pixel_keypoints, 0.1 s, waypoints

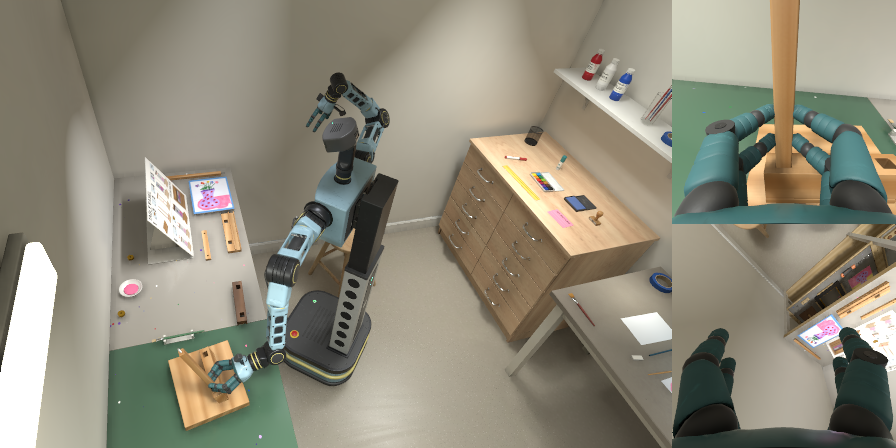R -81 -470 2031, -43 53 73, -41 60 -68, 112, tips 19 -66 131, 19 66 131, -19 66 131, -19 -66 131. L -403 519 1463, -89 41 -19, -44 -68 59, 13, tips 19 15 129, 19 -15 130, -19 -15 130, -19 15 130. Base. Camera 1589, 12 -70 -70

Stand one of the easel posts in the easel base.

R492316499487335499475354500t500500500i500500500m500500500r500500500 L412710505377732503379740509t500476486i500537475m500537474r500464475 B500500500
